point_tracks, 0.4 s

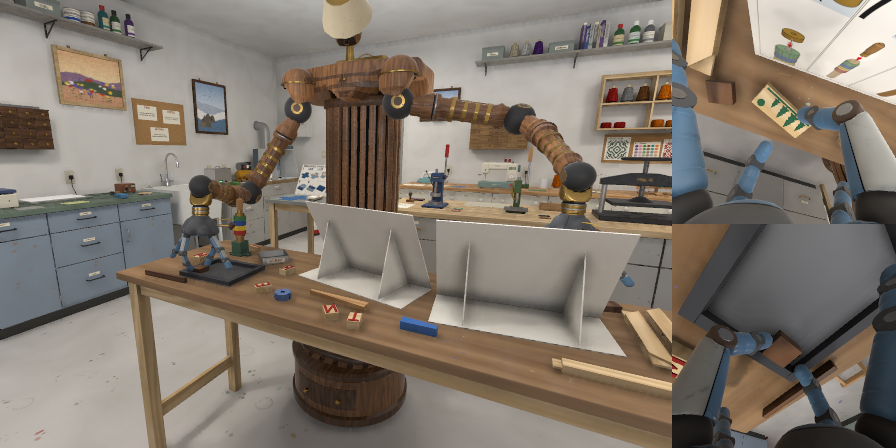R -497 146 1266, -6 99 9, -45 5 -89, 52, tips 0 -36 179, 142 0 161, 0 36 179, -142 0 161. L 662 146 1013, -1 98 20, -75 13 -65, 57, tips 0 38 179, 146 0 157, 0 -38 179, -140 0 163. Base. Camera 1236, 0 -98 -20
0: (199.2, 230.5, 1.256)
1: (206.2, 261.7, 1.299)
2: (190.2, 264.8, 1.234)
3: (0.000, -0.036, 0.179)
4: (0.142, 0.000, 0.161)
5: (0.000, 0.036, 0.179)
6: (-0.142, 0.000, 0.161)
10: (568.4, 233.0, 0.989)
11: (558.1, 276.2, 0.988)
12: (566.7, 270.3, 1.038)
13: (0.000, 0.038, 0.179)
14: (0.146, 0.000, 0.157)
15: (0.000, -0.038, 0.179)
16: (-0.140, 0.000, 0.163)
base: (0.000, 0.000, 0.000)

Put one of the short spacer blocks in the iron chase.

0: (194.4, 231.8, 1.238)
1: (201.6, 263.4, 1.281)
2: (185.4, 266.6, 1.217)
3: (0.000, -0.035, 0.179)
4: (0.144, 0.000, 0.159)
5: (0.000, 0.035, 0.179)
6: (-0.145, 0.000, 0.158)
10: (569.0, 233.6, 0.988)
11: (558.6, 276.8, 0.988)
12: (567.2, 270.8, 1.038)
13: (0.000, 0.039, 0.179)
15: (0.000, -0.039, 0.179)
16: (-0.146, 0.000, 0.157)
base: (-0.001, 0.001, 0.001)
